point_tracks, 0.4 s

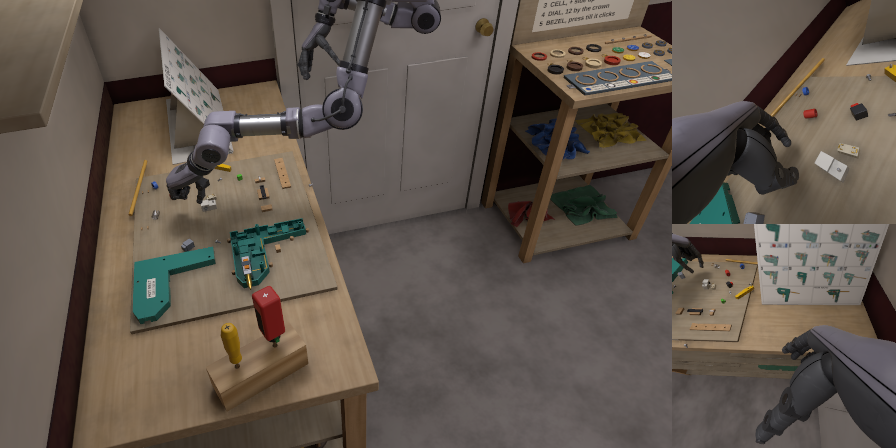R -45 -494 1705, 35 91 21, -91 28 31, 96, tips 15 -12 123, 26 105 124, 5 106 125, -16 106 122, -40 102 103. L -387 -68 1427, 1 72 69, 97 15 -17, 17, tips 15 -24 124, 22 -69 125, 5 -44 74, -11 -40 66, -27 -38 59. Base. Camera 1846, -4 -73 -68
0: (307.3, 30.8, 1.681)
1: (337.6, 61.2, 1.688)
2: (304.8, 74.7, 1.723)
3: (0.015, -0.012, 0.123)
4: (0.026, 0.105, 0.124)
5: (0.005, 0.106, 0.125)
6: (-0.016, 0.106, 0.122)
7: (-0.040, 0.102, 0.103)
10: (180.6, 161.1, 1.344)
11: (196.5, 198.3, 1.424)
12: (183.5, 196.3, 1.430)
13: (0.015, -0.024, 0.124)
14: (0.022, -0.069, 0.125)
15: (0.005, -0.044, 0.074)
16: (-0.011, -0.040, 0.066)
17: (-0.027, -0.038, 0.059)
base: (0.000, 0.000, 0.000)

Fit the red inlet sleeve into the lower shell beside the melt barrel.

0: (307.3, 30.9, 1.681)
1: (337.6, 61.2, 1.687)
2: (304.9, 74.8, 1.723)
10: (161.3, 150.6, 1.412)
11: (177.1, 187.7, 1.488)
12: (166.9, 183.7, 1.502)
14: (0.022, -0.069, 0.126)
16: (-0.012, -0.040, 0.065)
